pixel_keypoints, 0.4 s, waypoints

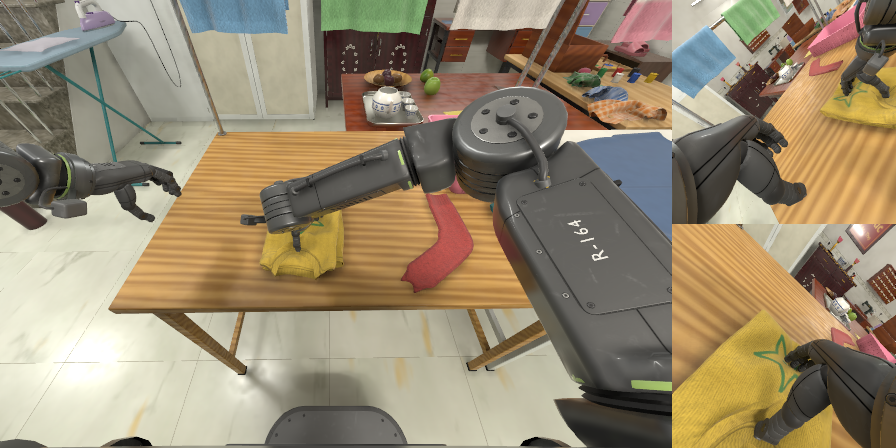R -78 20 583, 0 67 75, 15 -74 66, 81, tips 14 -7 103, 18 89 104, 3 89 105, -10 90 102, -23 88 86. L -324 -38 456, 8 54 84, -41 78 -47, 50, tips 13 -8 104, 17 -71 105, 3 -70 105, -11 -71 102, -23 -73 92. Base. Head 0 48. Camera 1247, 0 -67 -75

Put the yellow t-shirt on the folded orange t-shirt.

R460454500t499500500i500500500m500499501l500500500 L271393499t500500500i500500500m500500500r500500500l500500500 B483500500
